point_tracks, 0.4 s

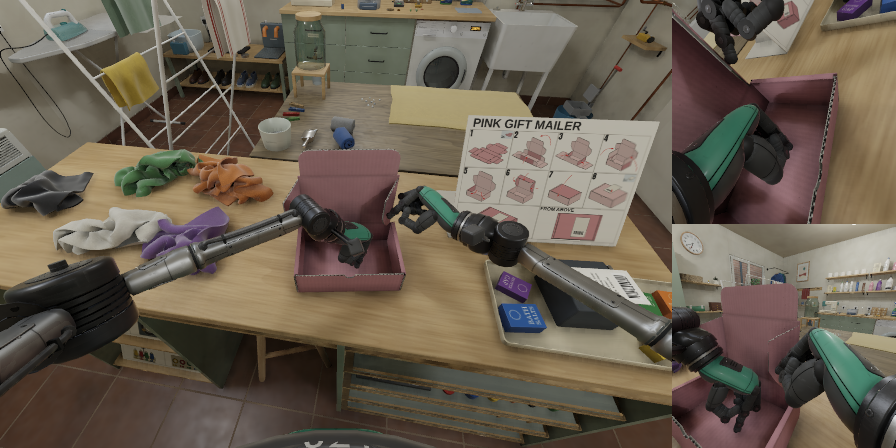R 121 -21 609, -75 24 61, -15 -97 20, 0, tips 21 44 80, 18 44 123, 6 44 74, -10 41 66, -23 39 60. L 50 94 674, 5 78 63, -75 44 -49, 0, tips 21 -43 80, 18 -44 123, 6 -44 75, -10 -40 66, -23 -39 60. Base. Head 0 46. Camera 572, 0 -68 -73
0: (446.1, 196.9, 0.536)
1: (391.8, 217.7, 0.607)
2: (390.1, 208.8, 0.611)
3: (0.021, 0.044, 0.080)
4: (0.018, 0.044, 0.123)
5: (0.006, 0.044, 0.074)
6: (-0.010, 0.041, 0.066)
7: (-0.023, 0.039, 0.060)
10: (355.8, 223.4, 0.598)
11: (353.0, 264.4, 0.669)
12: (359.0, 260.1, 0.679)
13: (0.021, -0.043, 0.080)
14: (0.018, -0.044, 0.123)
15: (0.006, -0.044, 0.075)
16: (-0.010, -0.040, 0.066)
17: (-0.023, -0.039, 0.060)
base: (0.000, 0.000, 0.000)
head: (0.001, 0.798)

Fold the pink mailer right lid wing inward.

0: (467.3, 186.2, 0.554)
1: (412.9, 214.1, 0.613)
2: (410.5, 206.1, 0.621)
3: (0.021, 0.044, 0.081)
4: (0.017, 0.046, 0.124)
5: (0.006, 0.044, 0.075)
7: (-0.023, 0.039, 0.059)
10: (354.7, 226.5, 0.605)
11: (351.9, 267.0, 0.675)
12: (357.8, 262.8, 0.685)
13: (0.021, -0.044, 0.080)
14: (0.016, -0.057, 0.126)
16: (-0.010, -0.040, 0.067)
base: (0.000, 0.000, -0.001)
head: (0.003, 0.797)
